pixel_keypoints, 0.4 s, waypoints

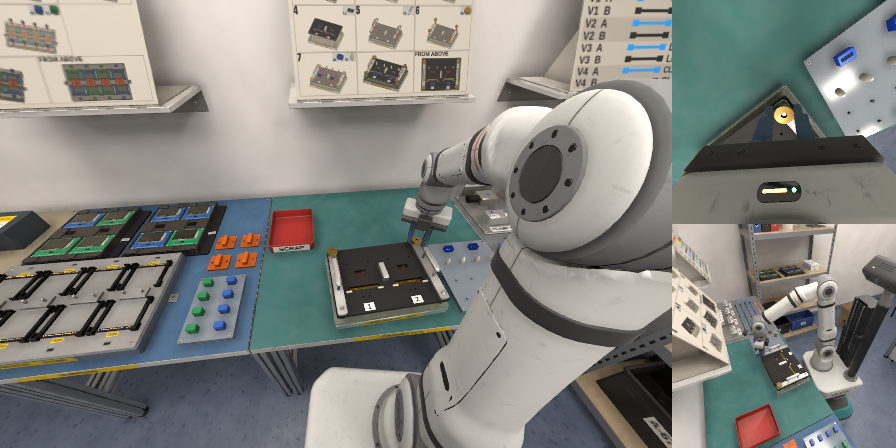R 231 45 638, 1 72 69, 92 27 -30, 27. Base. Camera 549, 0 -73 -68

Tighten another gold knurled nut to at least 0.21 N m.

R591473498577518498581526498
